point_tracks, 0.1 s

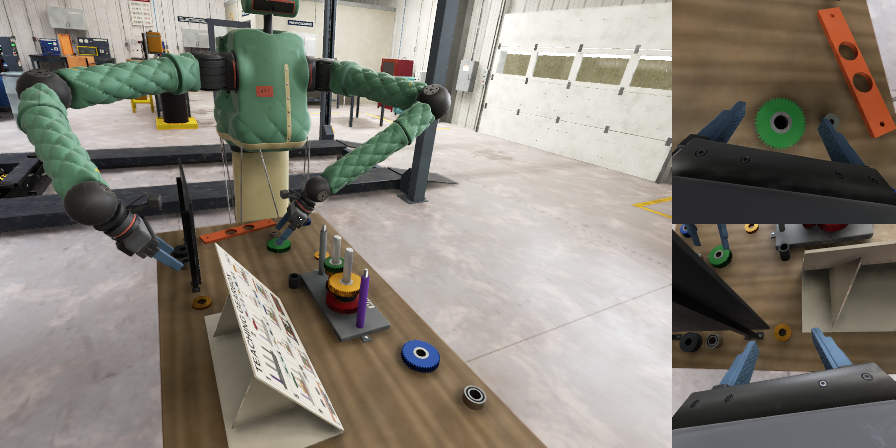R -391 79 854, 45 57 68, 58 38 -71, 74. L -197 33 1251, -65 72 24, -16 -44 89, 102. Base. Camera 1395, 6 -90 -43
0: (127.9, 227.6, 0.772)
1: (165.8, 247.6, 0.887)
2: (176.0, 265.4, 0.820)
10: (300.1, 207.5, 1.223)
11: (278.1, 224.8, 1.305)
12: (278.8, 241.0, 1.197)
base: (0.000, 0.000, 0.000)

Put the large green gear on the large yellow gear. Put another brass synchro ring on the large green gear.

0: (133.7, 239.3, 0.780)
1: (165.4, 256.7, 0.898)
2: (182.3, 272.7, 0.840)
10: (300.1, 207.4, 1.223)
11: (278.1, 224.8, 1.306)
12: (278.8, 241.0, 1.198)
